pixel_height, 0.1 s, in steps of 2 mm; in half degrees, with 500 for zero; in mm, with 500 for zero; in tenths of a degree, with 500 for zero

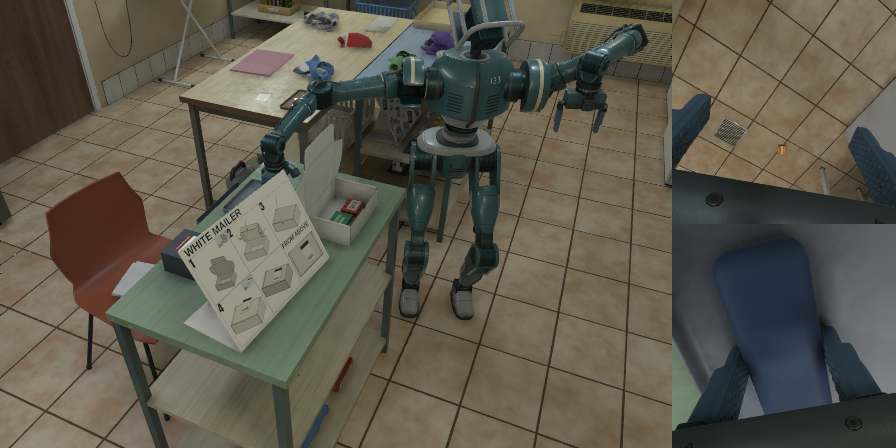R -197 1082 1559, 0 100 1, -37 1 -93, 56. L 743 819 1561, 0 100 0, 100 0 -5, 110. Base. Camera 1964, 0 61 79, 100 0 0

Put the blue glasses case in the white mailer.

R276191452500500500492 B500500500
